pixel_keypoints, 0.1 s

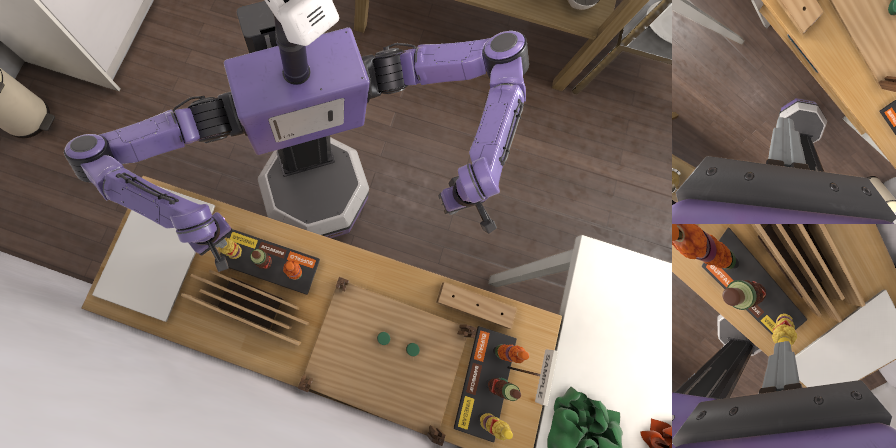R -295 45 1106, 1 23 97, -77 62 -14, 0. L 292 -41 1084, 0 23 97, -96 28 -7, 0. Base. Camera 1303, 0 -23 -97

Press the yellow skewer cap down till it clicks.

R372512513 B500500500
